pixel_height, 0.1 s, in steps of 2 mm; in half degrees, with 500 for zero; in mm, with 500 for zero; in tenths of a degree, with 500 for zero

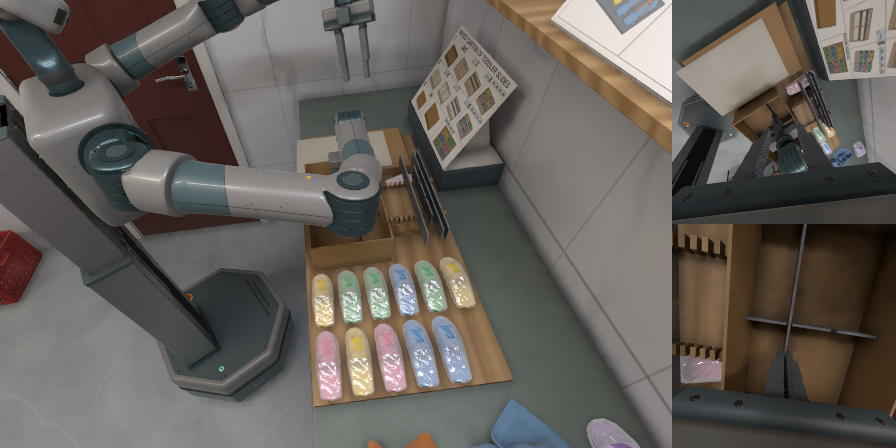R -6 753 752, 0 100 0, -99 0 -11, 3. L 21 442 912, 10 92 -38, 94 -21 -26, 48. Base. Camera 1631, -6 76 64, 100 8 0

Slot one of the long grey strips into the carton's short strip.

R353195439500500500510 L356074595 B500500500
